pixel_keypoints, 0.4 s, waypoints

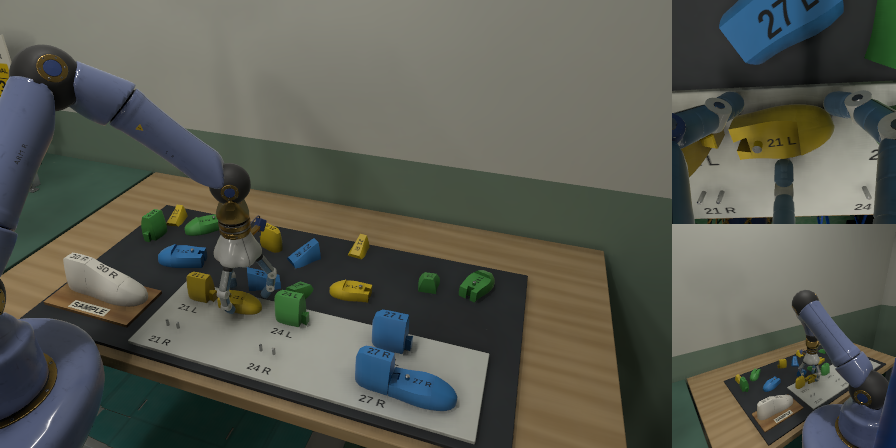R -191 142 1091, 0 85 52, 60 42 -68, 73, tips 0 -44 147, 38 22 147, -40 23 147. Base. Camera 731, 0 -85 -52

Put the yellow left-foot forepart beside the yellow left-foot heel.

R397494469393556470415586473t500500500i500499500m502499500 B500500500
